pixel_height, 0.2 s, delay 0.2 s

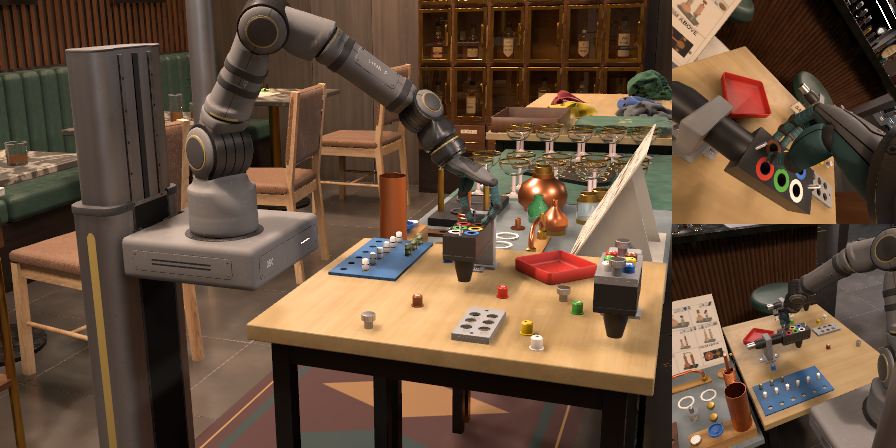R 246 375 1452, 0 100 0, 89 0 -46, 16, tips 13 24 104, 20 52 105, 5 53 105. Base. Camera 488, -1 25 97, 100 3 0

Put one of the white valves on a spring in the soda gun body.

R475213119500503500502t500500500i500502500m500501500
